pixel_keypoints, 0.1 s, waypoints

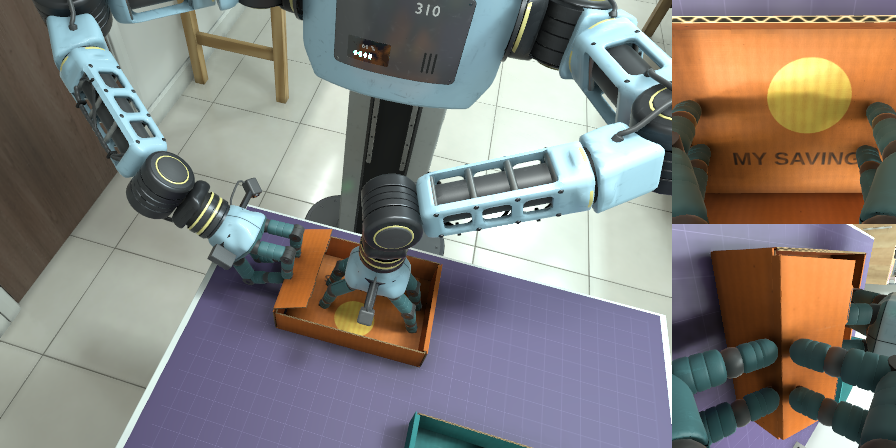R -58 68 722, 76 53 37, 59 -35 -73, 6, tips 19 -11 109, 19 11 109, -19 11 109, -19 -11 109. L 52 118 740, -5 59 81, -96 -25 12, 112, tips 18 66 131, 19 -66 131, -19 -66 131, -19 66 131. Base. Camera 677, 5 -59 -81

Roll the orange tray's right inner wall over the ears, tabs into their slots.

R392510511457578509464571514t500500499i500500500m500500500r500500500 L543558511495603508573635511t500499500i500507502m500506502r500496502 B500500500
